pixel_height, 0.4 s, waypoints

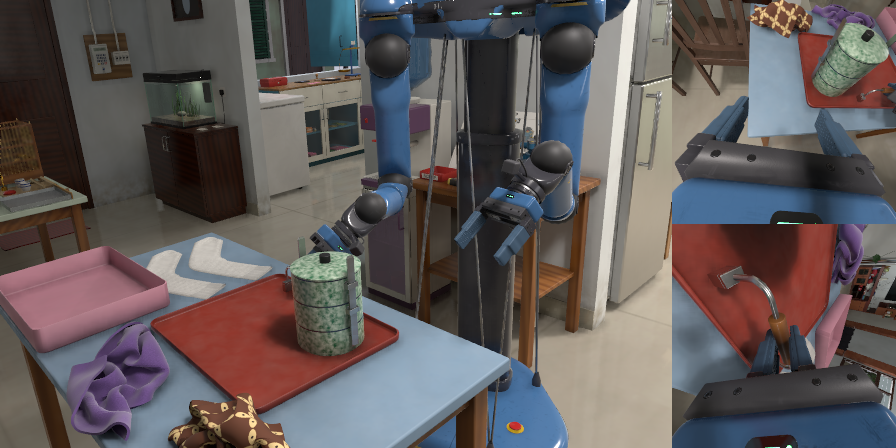R -112 532 1189, -75 60 -27, -48 -78 -40, 19. L 246 400 973, -68 62 -39, -50 0 87, 94. Base. Camera 598, -2 33 95, 100 6 0

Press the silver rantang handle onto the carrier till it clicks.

R301274070500500500481 L480247199 B500500500
